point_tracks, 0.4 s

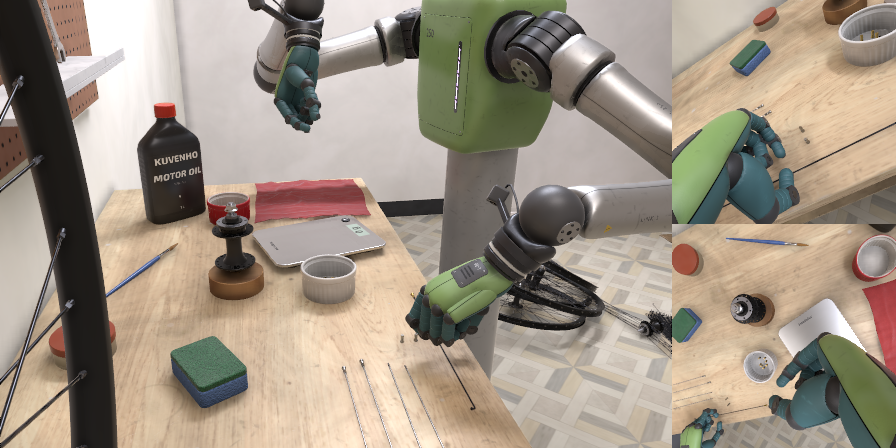R -44 -172 964, 42 77 -49, -55 64 53, 3, tips 15 33 124, 16 60 125, 6 44 75, -10 40 66, -21 39 59. L 145 155 790, -3 85 52, 98 -7 17, 5, tips 17 -32 107, 18 -61 108, 6 -44 74, -10 -40 66, -22 -39 60. Camera 469, 0 -92 -38
0: (281.2, 72.7, 1.022)
1: (312.1, 113.8, 0.958)
2: (304.6, 124.2, 0.970)
3: (0.015, 0.033, 0.124)
4: (0.016, 0.060, 0.125)
5: (0.006, 0.044, 0.075)
6: (-0.010, 0.040, 0.066)
7: (-0.021, 0.039, 0.059)
10: (454.2, 265.5, 0.727)
11: (450.9, 336.7, 0.792)
12: (433.1, 338.6, 0.788)
13: (0.017, -0.032, 0.107)
14: (0.018, -0.061, 0.108)
15: (0.006, -0.044, 0.074)
16: (-0.010, -0.040, 0.066)
17: (-0.022, -0.039, 0.060)

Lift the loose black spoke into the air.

0: (281.3, 72.8, 1.023)
1: (312.3, 113.9, 0.958)
2: (304.7, 124.5, 0.970)
3: (0.015, 0.034, 0.125)
4: (0.015, 0.061, 0.126)
5: (0.006, 0.043, 0.074)
6: (-0.010, 0.040, 0.065)
10: (453.8, 266.7, 0.731)
11: (450.6, 337.5, 0.795)
12: (432.9, 339.4, 0.791)
17: (-0.021, -0.040, 0.059)
